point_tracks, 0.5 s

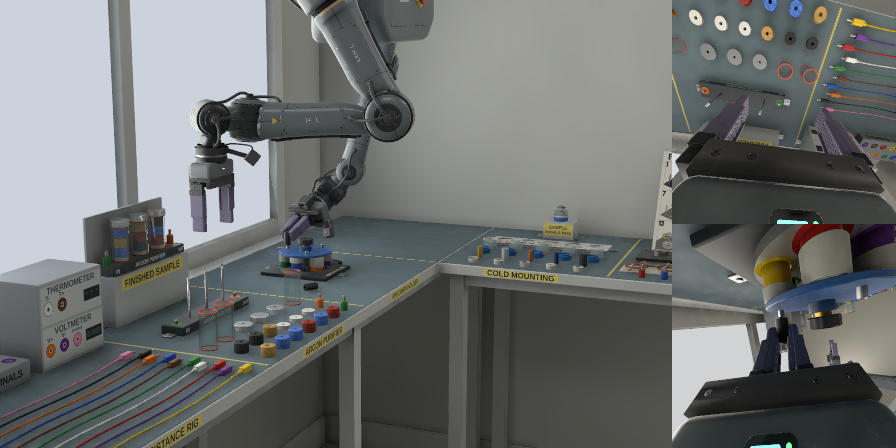R -120 25 2820, -51 55 -66, 82 10 -56, 16. L -247 -6 2198, 1 98 19, -42 18 -89, 94. Base. Camera 662, -1 -98 -19
0: (313.1, 207.4, 2.899)
1: (283.1, 231.8, 2.830)
2: (294.1, 233.4, 2.810)
10: (210.6, 161.1, 2.175)
11: (197.4, 225.2, 2.147)
12: (226.7, 215.2, 2.249)
base: (0.000, 0.000, 0.000)

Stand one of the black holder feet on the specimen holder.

0: (313.0, 211.0, 2.900)
1: (283.8, 235.6, 2.830)
2: (293.2, 237.0, 2.812)
10: (210.5, 161.1, 2.175)
11: (197.3, 225.2, 2.147)
12: (226.6, 215.2, 2.249)
